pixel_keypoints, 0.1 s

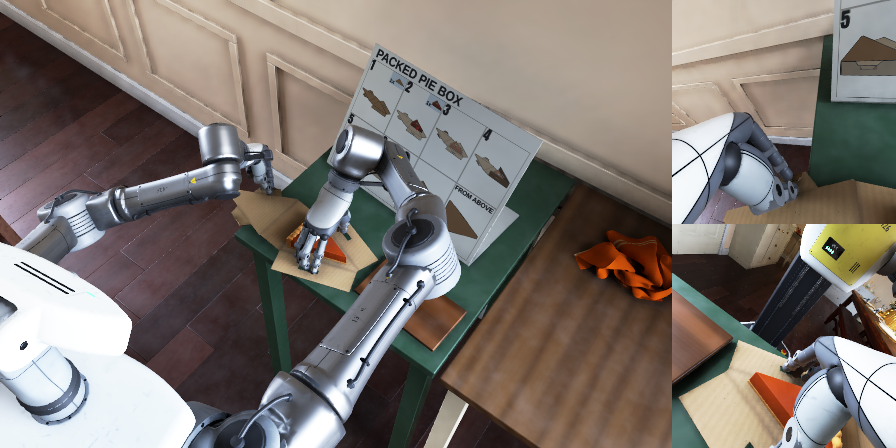R -15 50 1274, -2 61 79, -62 62 -49, 104, tips 9 -8 133, 25 112 135, 7 113 135, -11 113 131. L -154 -87 1377, 23 70 67, -8 70 -71, 0, tips 17 -40 134, 17 -61 136, 7 -47 79, -11 -44 70. Camera 1060, 1 -60 -80

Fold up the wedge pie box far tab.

R493483504509511502475562504t501502500i500500500m499499500r500499500 L415379498432445498433437498t499501500i500502499m500500500r500500499
